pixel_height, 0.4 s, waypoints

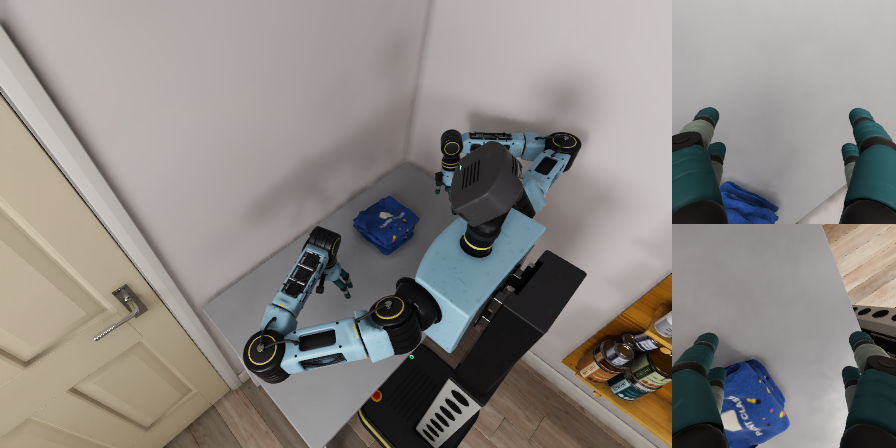R 389 934 901, 17 97 -17, 22 -21 -95, 112, tips 18 -66 131, 19 66 131, -19 66 131, -19 -66 131. L -42 965 572, 0 100 0, -98 0 20, 112, tips 19 66 132, 19 -66 131, -19 -66 131, -19 66 131. Base. Camera 1146, -1 76 65, 100 2 0

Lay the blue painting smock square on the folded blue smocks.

done
